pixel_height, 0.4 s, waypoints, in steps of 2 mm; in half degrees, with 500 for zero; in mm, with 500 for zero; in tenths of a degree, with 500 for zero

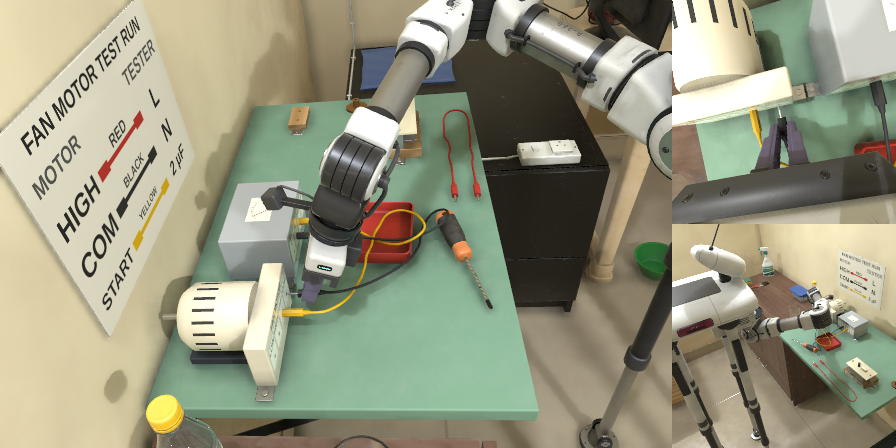R -102 575 528, -36 93 3, 8 0 100, 11. Base. Camera 1485, -7 65 75, 99 11 0

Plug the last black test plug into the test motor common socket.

R301287455500500502489 B500500500
